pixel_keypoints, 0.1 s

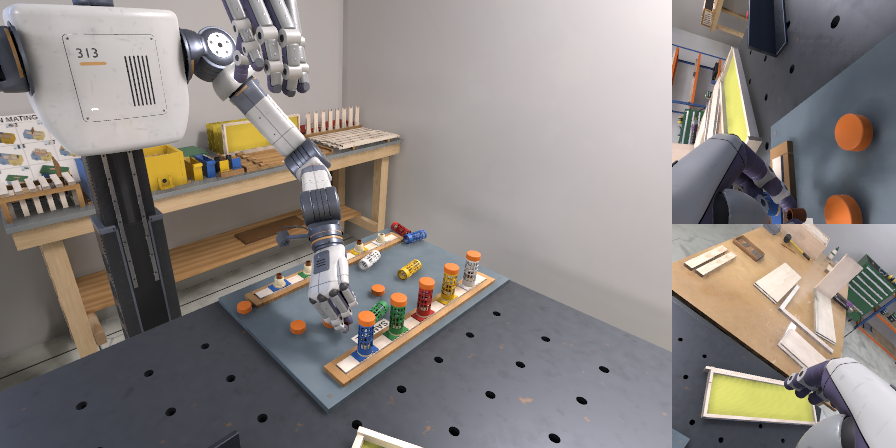R -77 -163 439, -1 90 43, 65 33 -69, 96, tips 15 -12 123, 21 106 124, 4 106 125, -13 107 122, -28 104 102. L 16 180 722, 47 85 23, 32 -40 86, 1, tips 15 -34 124, 17 -54 125, 6 -44 71, -10 -40 63, -21 -39 57. Base. Camera 1378, 1 -90 -43

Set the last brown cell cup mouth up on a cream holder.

R422111501t500500500 L483538545515611548514618555t502487496i502513495m501500497r500500497l501499498 B500500500
